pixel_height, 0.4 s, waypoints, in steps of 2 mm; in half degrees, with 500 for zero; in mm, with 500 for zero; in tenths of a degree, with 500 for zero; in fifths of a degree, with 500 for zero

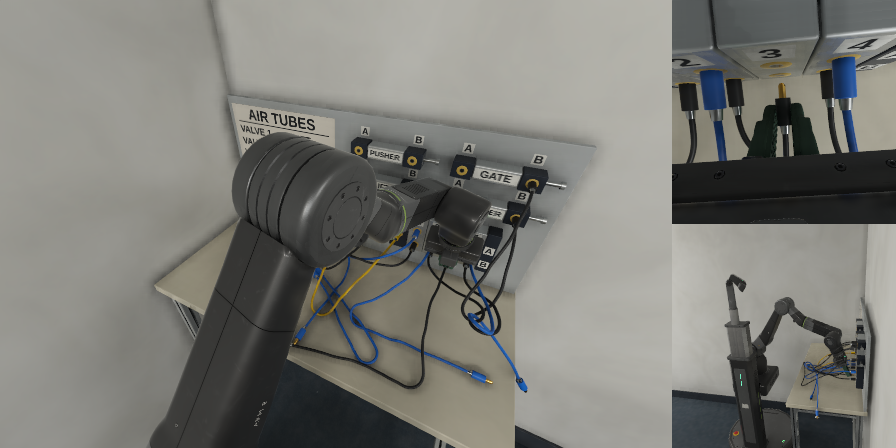R 275 507 511, 18 92 36, 89 0 -45, 13. Base. Head -63 37. Camera 1416, 0 60 80, 100 0 0

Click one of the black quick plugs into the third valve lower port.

R447256455501501499487 B500500500 E501500
